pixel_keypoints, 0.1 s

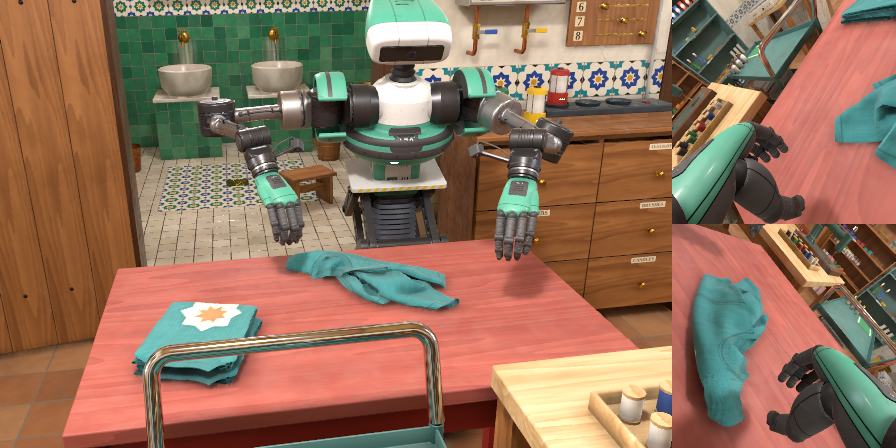R -107 22 1444, 2 94 35, 56 28 -78, 39, tips 15 20 124, 21 74 125, 4 74 125, -13 75 122, -28 77 110. L 340 45 1322, 0 94 34, 36 -32 88, 60, tips 15 -10 124, 21 -84 126, 4 -85 126, -13 -85 122, -27 -87 109. Base. Camera 644, -1 -93 -36

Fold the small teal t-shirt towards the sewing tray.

R449432485444506488460518483t500496500i500504500m500504500r500504500l500504500 L668450498666526496661545500t500500500i500500500m500501500r500500500 B500500500
